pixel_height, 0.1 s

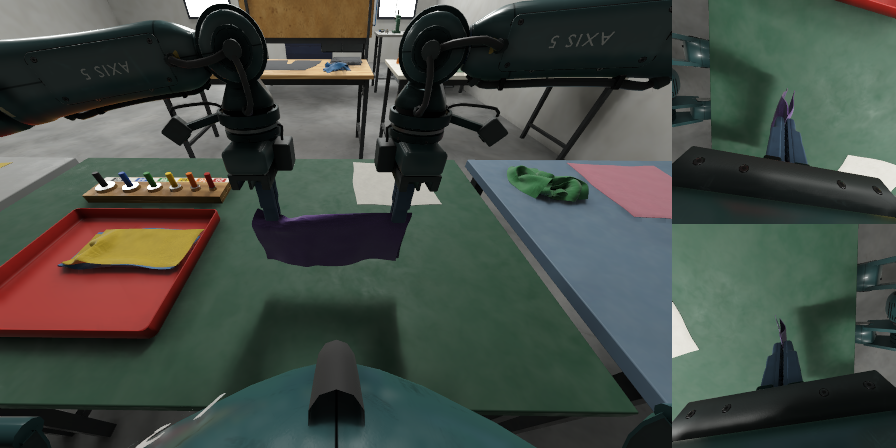R 98 240 283, 0 100 -6, 0 -6 -100, 2. L -101 239 287, 1 100 -4, 0 4 100, 2. Base. Head 0 43. Camera 432, 0 68 73, 100 0 0

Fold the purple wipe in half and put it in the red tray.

R378219190498500499498 L247217191498500501498 B500500500
